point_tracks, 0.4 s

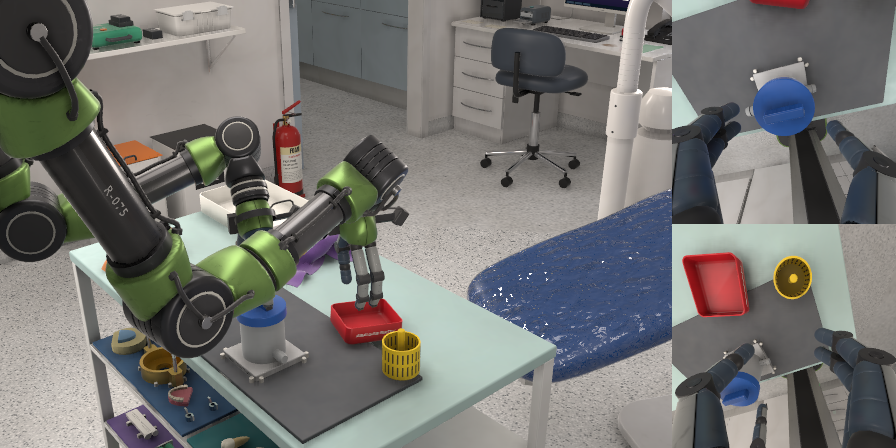R 32 100 1274, 2 91 41, 36 38 -85, 66, tips 0 -42 146, 12 41 147, -12 41 147. L -129 100 1332, 3 91 42, 33 38 -86, 96, tips 0 57 146, 12 -56 147, -12 -56 147. Base. Camera 1665, -3 -91 -42
0: (354.3, 217.3, 1.225)
1: (345.2, 274.2, 1.311)
2: (366.0, 298.2, 1.238)
3: (0.000, -0.042, 0.146)
4: (0.012, 0.041, 0.147)
5: (-0.012, 0.041, 0.147)
10: (252.8, 217.5, 1.282)
11: (267.0, 299.2, 1.282)
12: (249.5, 268.0, 1.382)
13: (0.000, 0.057, 0.146)
14: (0.012, -0.056, 0.147)
15: (-0.012, -0.056, 0.147)
base: (0.000, 0.000, 0.000)

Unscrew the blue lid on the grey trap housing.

0: (354.1, 217.2, 1.225)
1: (345.1, 274.2, 1.311)
2: (365.9, 298.2, 1.238)
3: (0.000, -0.042, 0.145)
10: (254.1, 240.0, 1.299)
11: (268.4, 320.7, 1.298)
12: (251.0, 288.2, 1.399)
13: (0.000, 0.058, 0.146)
base: (0.000, 0.000, -0.001)
